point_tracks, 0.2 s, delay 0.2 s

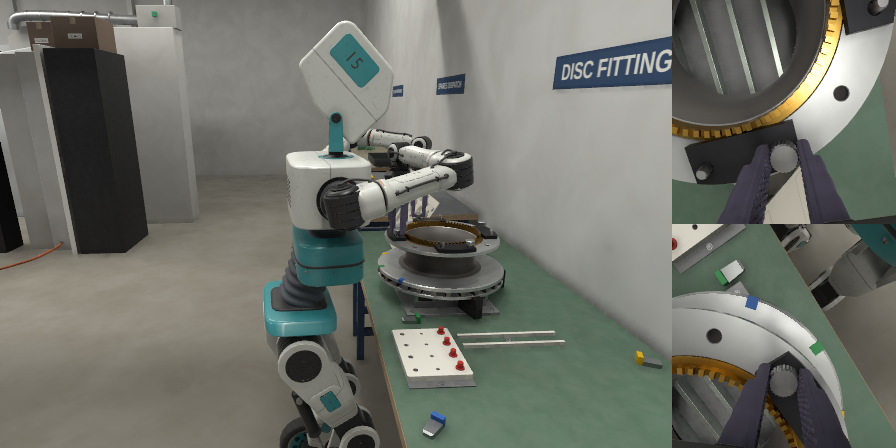R 205 20 1414, 1 96 28, -78 -17 60, 28. L 313 -40 1614, 1 96 28, -100 -1 4, 28. Base. Camera 665, -1 -96 -28
0: (397.7, 193.8, 1.381)
1: (402.9, 230.3, 1.400)
2: (390.3, 227.7, 1.429)
10: (418.8, 181.4, 1.581)
11: (410.9, 212.5, 1.615)
12: (423.6, 212.5, 1.613)
base: (0.000, 0.000, 0.000)

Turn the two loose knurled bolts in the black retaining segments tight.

0: (397.8, 193.8, 1.381)
1: (397.4, 230.5, 1.398)
2: (395.6, 227.5, 1.431)
10: (419.0, 181.4, 1.581)
11: (414.0, 211.6, 1.628)
12: (420.8, 213.3, 1.602)
